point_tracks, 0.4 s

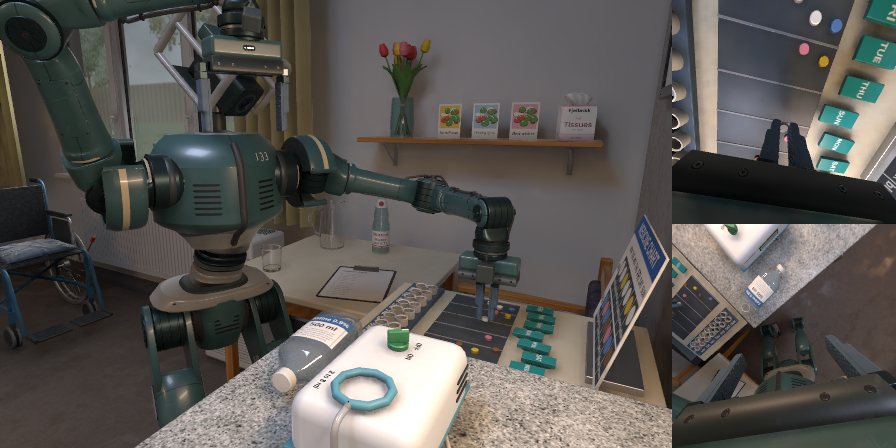R -138 -155 675, 0 97 23, -83 13 -54, 110. L 306 181 896, 1 97 22, 86 11 -49, 12. Base. Camera 1287, 0 -97 -23
0: (241.4, 39.6, 0.648)
1: (283.1, 122.6, 0.710)
2: (203.4, 122.9, 0.640)
10: (489.0, 255.4, 0.869)
11: (492.8, 313.3, 0.888)
12: (476.8, 310.0, 0.904)
base: (0.000, 0.000, 0.000)

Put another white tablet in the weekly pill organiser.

0: (241.4, 39.6, 0.648)
1: (283.0, 122.6, 0.710)
2: (203.4, 122.9, 0.640)
10: (447.8, 247.3, 0.893)
11: (449.5, 303.2, 0.915)
12: (440.1, 301.3, 0.925)
